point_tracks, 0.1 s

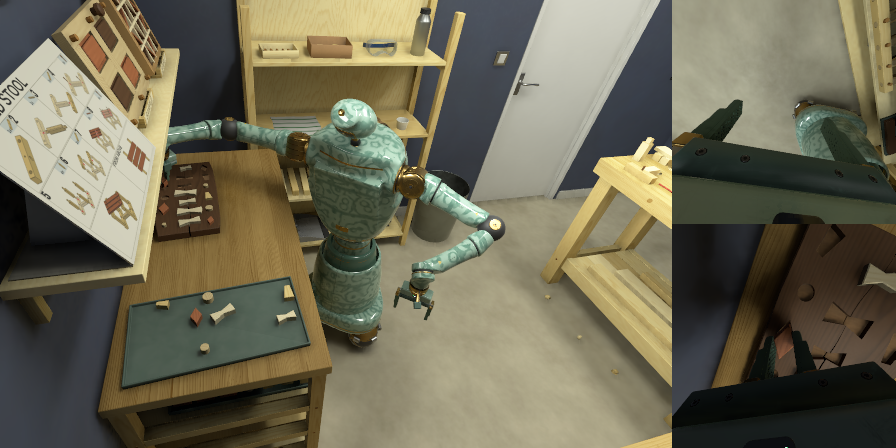R -712 -184 1595, -23 66 71, 61 -47 64, 24. L 283 326 1465, -8 76 64, -90 -33 28, 110. Base. Camera 1869, 8 -76 -64
0: (159.4, 155.4, 1.509)
1: (157.2, 180.5, 1.581)
2: (166.8, 176.2, 1.609)
10: (416.6, 288.4, 1.388)
11: (393.6, 302.6, 1.484)
12: (426.5, 315.9, 1.447)
base: (0.000, 0.000, 0.000)

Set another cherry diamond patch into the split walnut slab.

0: (159.8, 156.9, 1.515)
1: (160.3, 180.7, 1.594)
2: (164.6, 178.7, 1.607)
10: (416.6, 288.5, 1.388)
11: (393.6, 302.6, 1.484)
12: (426.5, 316.0, 1.447)
